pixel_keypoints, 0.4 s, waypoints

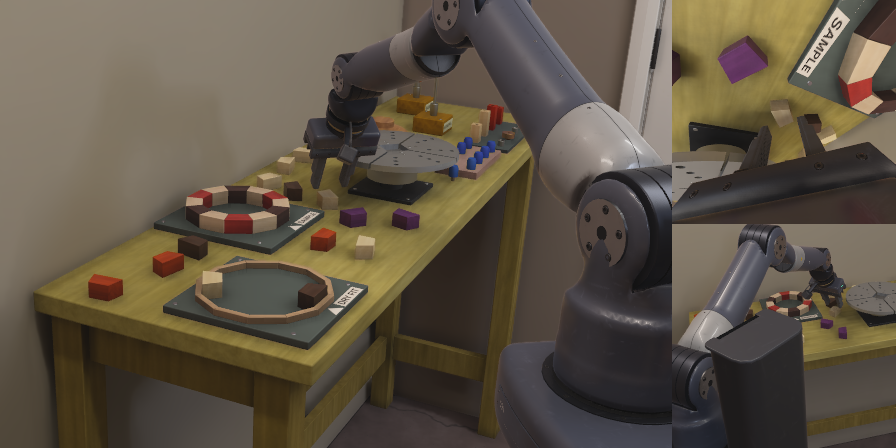R -10 -75 1621, -20 67 72, -94 8 -33, 40. Base. Camera 552, 5 -93 -35

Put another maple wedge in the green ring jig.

R505375508507450508474453508 B500500500
